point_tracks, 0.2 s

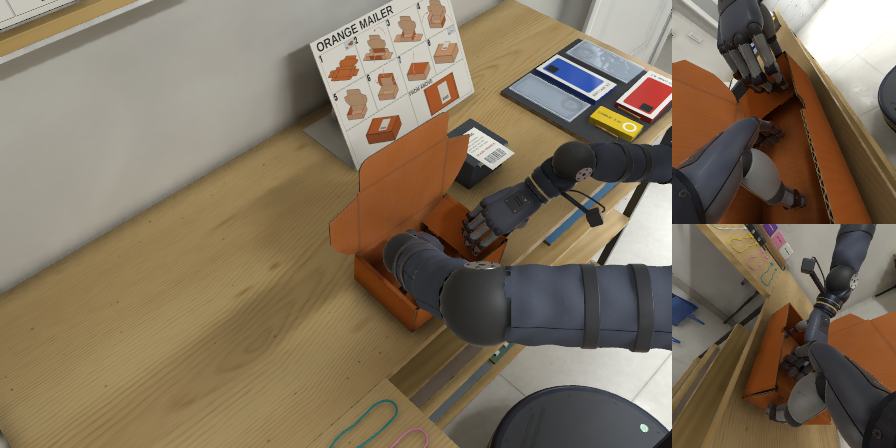R 294 36 1205, -25 52 82, -83 32 -45, 52, tips 15 11 124, 21 80 125, 4 76 125, -13 74 122, -27 79 110. L 159 98 1211, -13 54 83, -58 63 -51, 86, tips 14 5 124, 20 -97 125, 4 -95 125, -13 -97 122, -28 -96 107. Base. Camera 1855, 0 -65 -76
0: (516.3, 208.4, 1.107)
1: (499.2, 235.4, 1.222)
2: (472.7, 247.8, 1.189)
3: (0.015, 0.011, 0.124)
4: (0.021, 0.080, 0.125)
5: (0.004, 0.076, 0.125)
6: (-0.013, 0.074, 0.122)
7: (-0.027, 0.079, 0.110)
10: (432.5, 241.5, 1.111)
11: (401.9, 292.2, 1.184)
12: (430.0, 255.4, 1.238)
13: (0.014, 0.005, 0.124)
14: (0.020, -0.097, 0.125)
15: (0.004, -0.095, 0.125)
16: (-0.013, -0.097, 0.122)
17: (-0.028, -0.096, 0.107)
base: (0.000, 0.000, 0.000)

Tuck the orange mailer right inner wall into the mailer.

0: (508.5, 213.1, 1.113)
1: (496.3, 237.9, 1.227)
2: (472.4, 250.6, 1.204)
3: (0.015, 0.019, 0.124)
4: (0.021, 0.077, 0.125)
6: (-0.013, 0.075, 0.122)
7: (-0.027, 0.076, 0.110)
10: (430.5, 246.6, 1.119)
11: (402.8, 293.8, 1.196)
12: (427.0, 262.3, 1.242)
13: (0.015, 0.000, 0.125)
14: (0.021, -0.096, 0.126)
15: (0.004, -0.096, 0.125)
17: (-0.028, -0.098, 0.106)
